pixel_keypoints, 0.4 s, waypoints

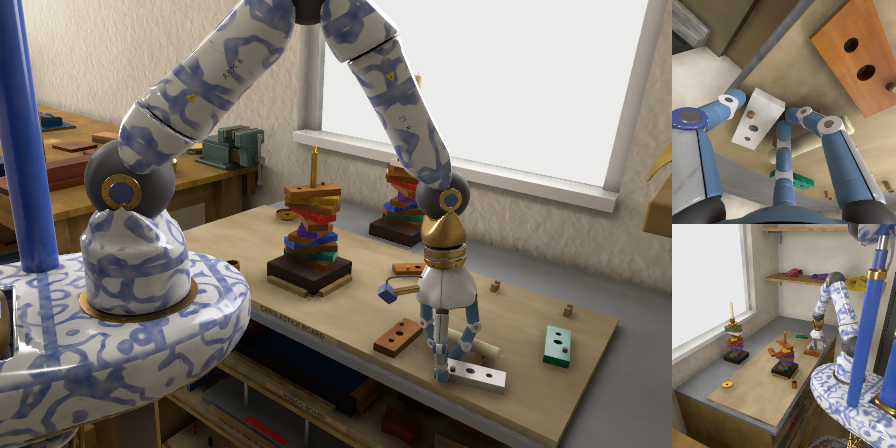R 172 197 817, 9 95 30, 34 -31 89, 35, tips 0 -56 147, 9 5 147, -9 5 147. Base. Camera 499, 5 -93 -36

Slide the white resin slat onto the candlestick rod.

R608585501609702509612681493t500520500i498499500m502499500 B500500500
